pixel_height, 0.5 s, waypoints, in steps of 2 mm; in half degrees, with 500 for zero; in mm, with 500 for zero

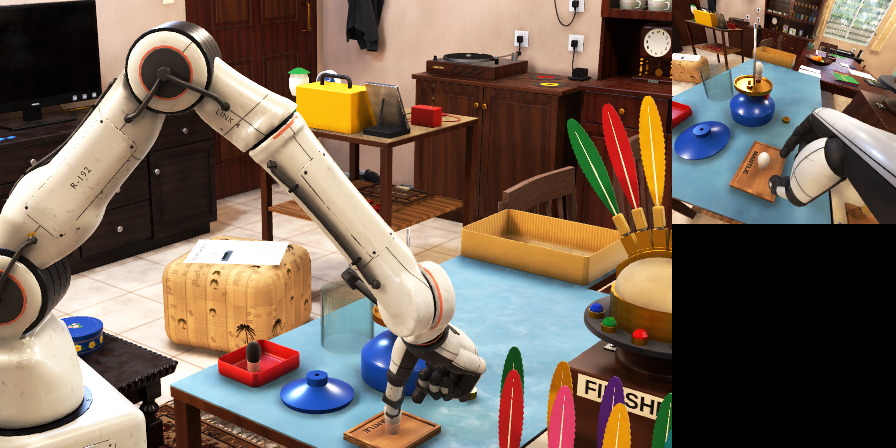R 107 684 1353, -28 92 26, 69 0 72, 21, tips 21 37 177, 22 96 178, 8 62 105, -14 57 94, -31 56 85. Camera 1549, 0 29 96, 100 0 0

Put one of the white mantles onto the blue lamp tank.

R405402425500500500503t500498500i501502500m500500500r500500500l500500500
